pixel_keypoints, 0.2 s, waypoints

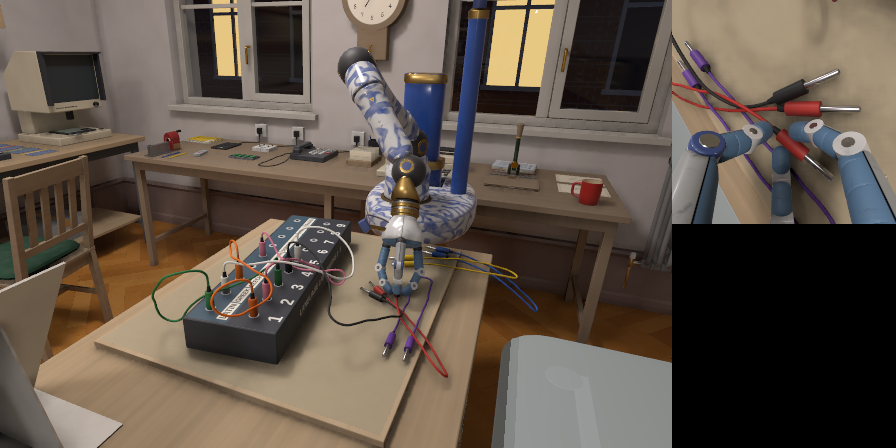R 126 131 907, -13 97 -21, 16 23 96, 18, tips 0 -21 147, 15 5 146, -15 5 146. Base. Camera 478, 1 -93 -36

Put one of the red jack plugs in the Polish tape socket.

R566512499560597510560598490t500500500i489499496m510499496
